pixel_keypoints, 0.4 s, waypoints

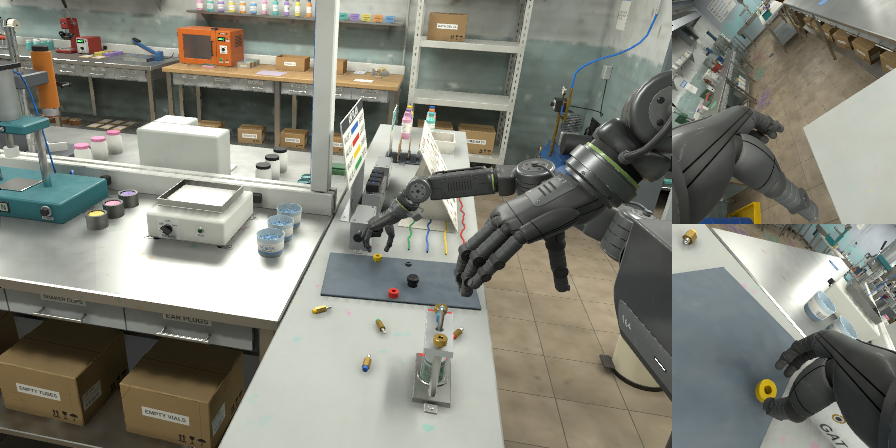R 117 66 1494, -5 91 41, -100 -5 0, 34, tips 12 16 104, 20 63 106, 5 62 105, -8 33 55, -17 33 50. L 178 56 538, -5 91 41, 100 5 0, 81, tips 13 10 103, 18 -89 104, 3 -90 105, -11 -90 102, -24 -88 86. Base. Camera 719, 5 -91 -41

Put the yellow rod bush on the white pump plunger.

R543487507551546507529544507t500500501i500500500m500500500r500500500l500501500 L698412500 B500500500
